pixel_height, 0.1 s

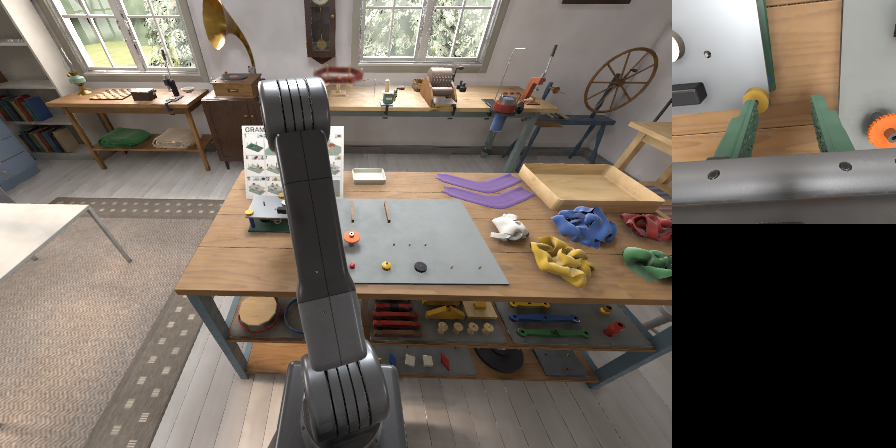R -84 550 741, 0 100 0, 100 0 -3, 46. Base. Head 3 41. Camera 679, 0 66 75, 100 0 0

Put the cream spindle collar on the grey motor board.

R298197129500500501500 B500500500 E499500
